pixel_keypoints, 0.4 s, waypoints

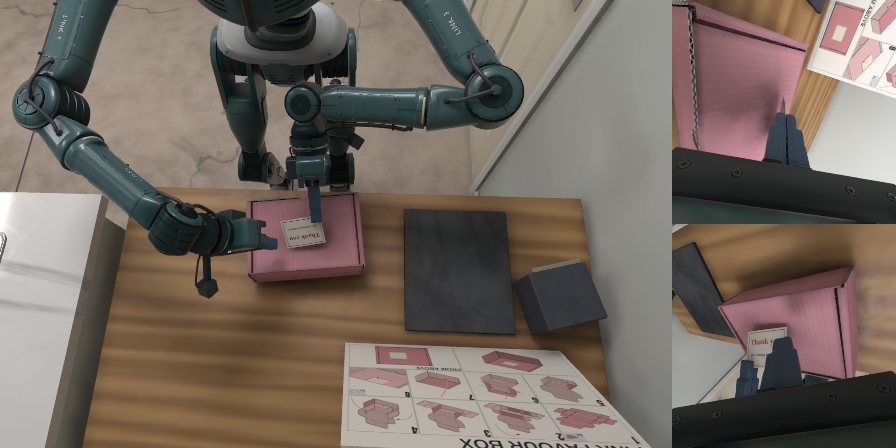R -122 36 819, 53 14 84, -85 15 51, 0. L -38 -17 838, 7 92 39, 3 39 -92, 0. Base. Camera 920, -3 -32 -95

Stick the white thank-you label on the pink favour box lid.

R391516506443526503433529507 L483396521481491519481486518 B500500500
